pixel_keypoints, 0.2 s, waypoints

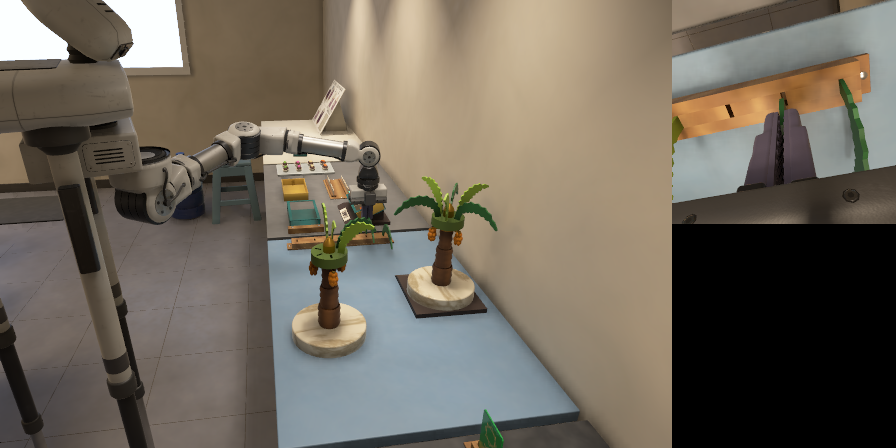R 96 -4 1465, 0 91 42, 99 -6 14, 3. Base. Camera 674, 0 -91 -41

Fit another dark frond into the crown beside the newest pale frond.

R519411450516468453520468450 B500500500
